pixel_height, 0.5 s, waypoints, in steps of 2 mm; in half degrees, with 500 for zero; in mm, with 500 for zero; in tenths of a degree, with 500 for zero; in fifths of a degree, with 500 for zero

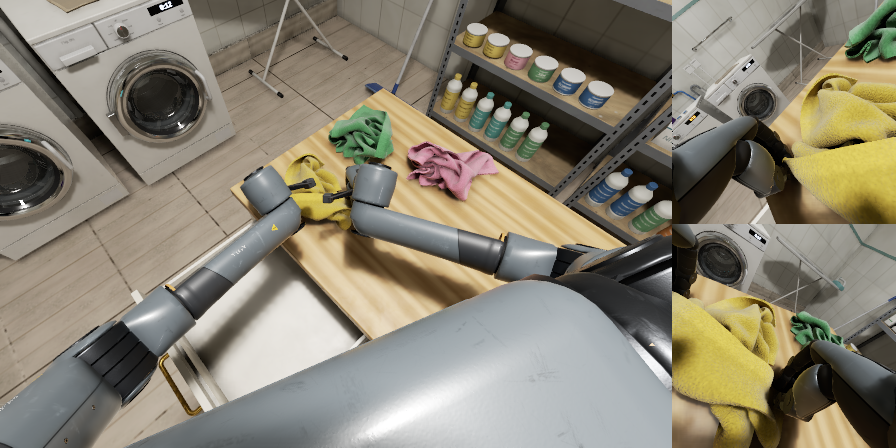R 46 665 461, 0 100 0, -9 0 100, 5, tips 17 37 123, 25 59 125, 6 59 125, -14 58 121. L -162 669 452, 1 100 1, 45 0 -89, 0, tips 18 -44 120, 25 -58 123, 6 -58 123, -14 -58 121. Base. Head -22 60. Camera 1484, 0 87 50, 100 0 0

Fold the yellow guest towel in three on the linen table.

R353198407500500500495t503527488i499482493m500491496r500494500 L272201406499500500500t503482492i499514495m500506498r500503500 B501500500
